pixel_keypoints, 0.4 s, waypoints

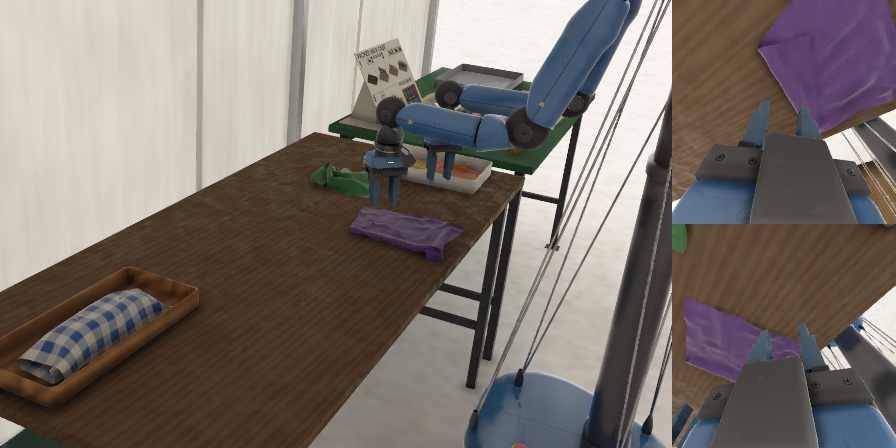R 280 -134 2188, -7 92 39, 94 -7 34, 40. L 116 -58 1977, -7 91 40, 94 -8 34, 40. Base. Camera 1632, 7 -92 -40

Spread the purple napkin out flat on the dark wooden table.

R595385491579447494602448487 L558413516566482509541478521 B500500500
